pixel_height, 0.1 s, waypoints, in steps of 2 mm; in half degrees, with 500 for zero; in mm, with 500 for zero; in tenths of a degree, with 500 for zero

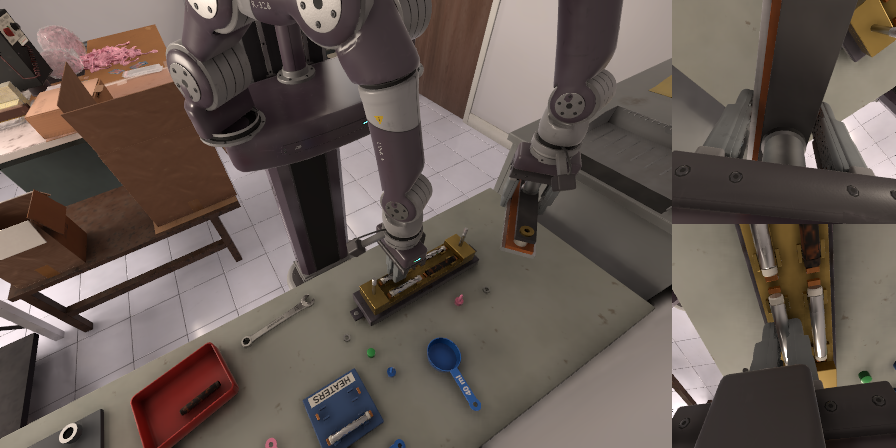R 78 559 336, 0 100 0, 47 0 -88, 11. L 340 471 431, 0 100 1, -91 0 41, 56. Base. Camera 1436, -7 76 65, 100 9 0

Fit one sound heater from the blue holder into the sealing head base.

R395272436500499500489 L522200485500501500490 B501500500
